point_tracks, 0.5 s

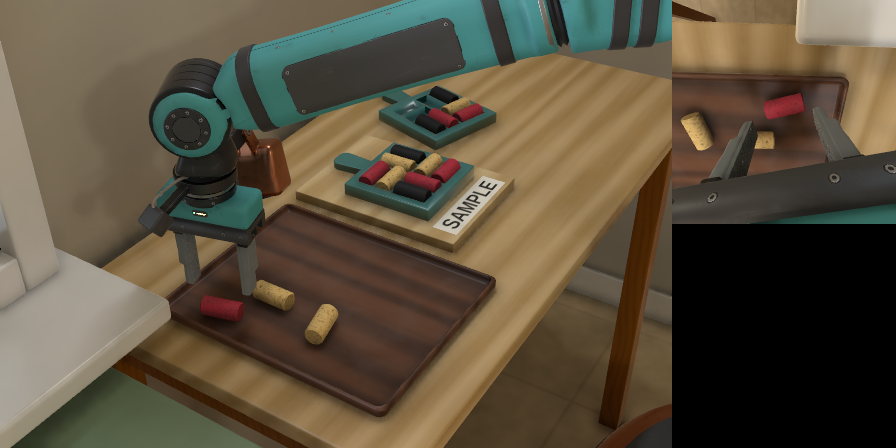R -136 62 1087, 4 82 58, -94 -17 30, 62. Camera 729, -4 -82 -57
0: (207.2, 190.6, 1.018)
1: (251.3, 282.3, 1.075)
2: (188.3, 269.5, 1.100)

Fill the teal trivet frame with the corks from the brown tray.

0: (204.6, 196.2, 1.020)
1: (248.7, 287.7, 1.076)
2: (185.6, 275.2, 1.100)
